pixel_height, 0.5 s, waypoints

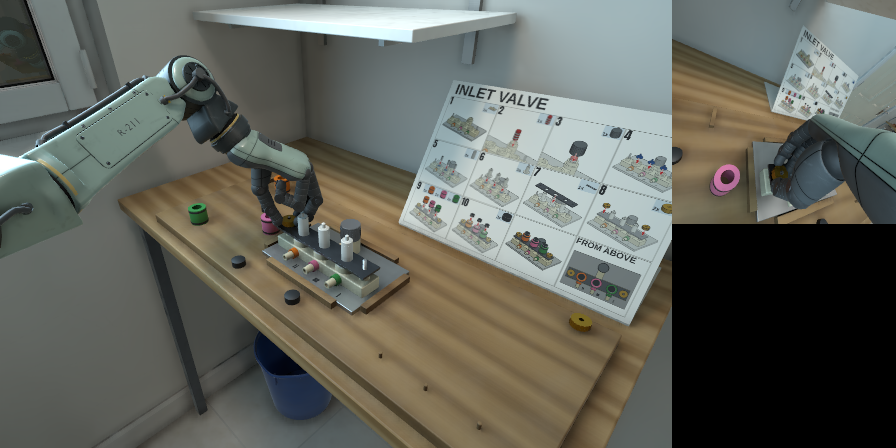R -91 360 629, 2 100 0, 99 -2 14, 17, tips 19 38 148, 31 73 150, 7 74 150, -13 52 67. Base. Camera 448, -1 52 86, 100 2 0

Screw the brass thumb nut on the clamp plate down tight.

R287214089500436500506t499496500i500504500m500504500r500499500 B500500500
